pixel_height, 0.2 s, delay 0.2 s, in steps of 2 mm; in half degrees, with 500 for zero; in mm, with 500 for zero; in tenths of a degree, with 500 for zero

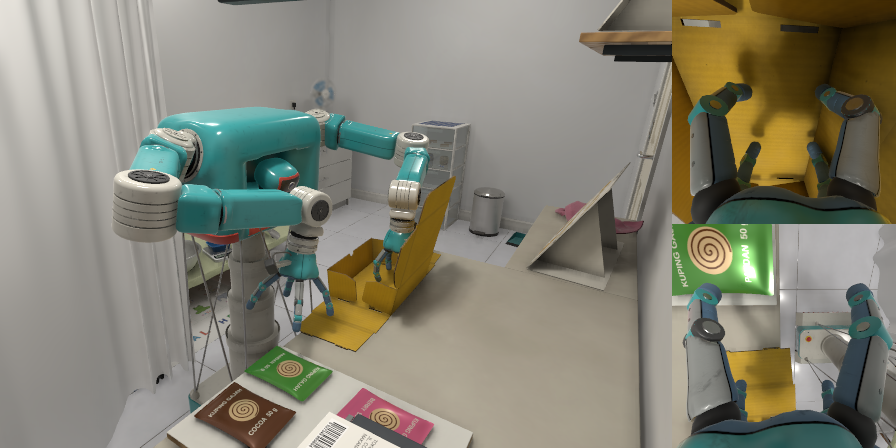R -80 461 749, -16 98 -15, -22 12 97, 126, tips 0 -81 118, 81 0 118, 0 81 118, -81 0 119. L 169 499 988, -1 100 0, 95 1 30, 89, tips 0 51 123, 52 0 123, 0 -51 123, -51 0 123. Base. Camera 1327, 1 34 94, 100 -2 0

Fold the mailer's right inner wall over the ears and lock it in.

R269303432511505509500t500500500i500500500m500500500r500500500 L396274414500500500499t500500500i500500500m500500500r500500500
